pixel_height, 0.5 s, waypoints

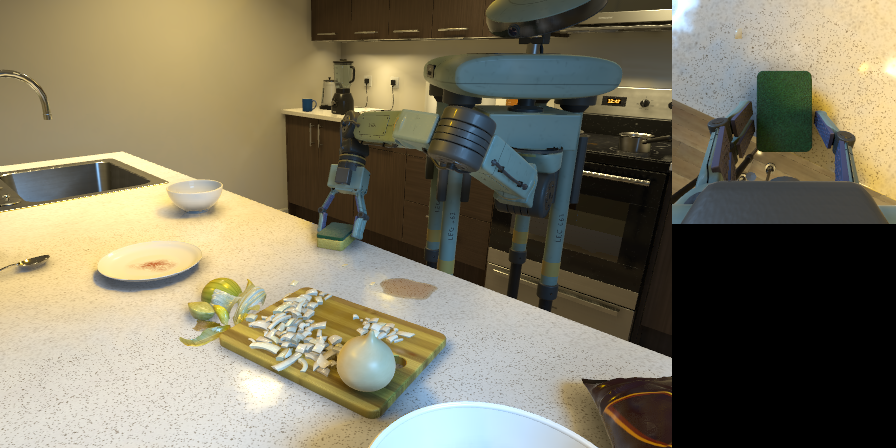R 11 382 1063, -18 89 -42, -92 0 39, 78. Camera 411, 0 33 94, 100 -1 0

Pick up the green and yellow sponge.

R339228028500500500465
